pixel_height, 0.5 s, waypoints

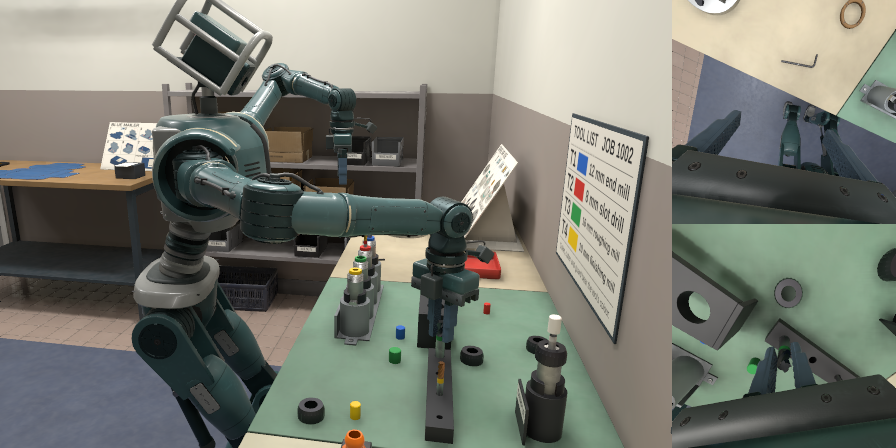R 186 441 859, 0 100 0, 64 0 -77, 20. L 17 282 1491, 0 100 0, 3 0 -100, 110. Base. Camera 512, 0 27 96, 100 0 0

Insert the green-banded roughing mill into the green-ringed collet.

R441321090500500500480 B500500500
